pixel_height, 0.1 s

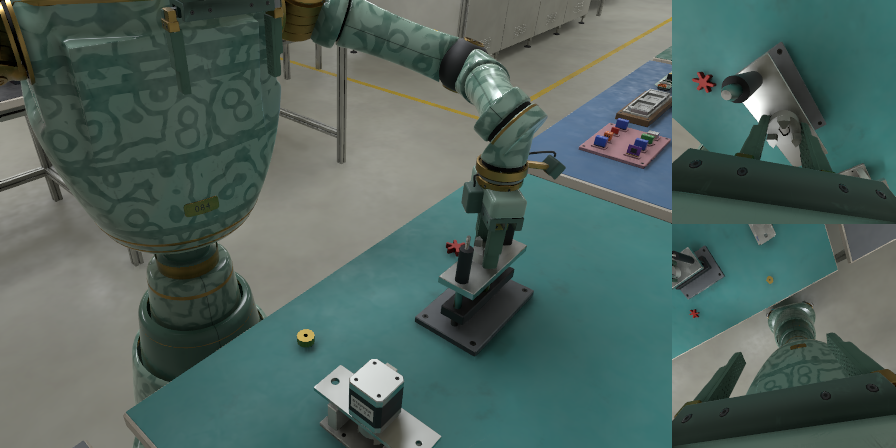R -131 217 665, 0 100 0, -84 0 -54, 110. L 229 490 665, 0 100 0, 4 0 -100, 39. Base. Camera 608, 0 55 83, 100 0 0

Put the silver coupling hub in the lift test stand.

R230073391 L485251115500501500513 B500500500
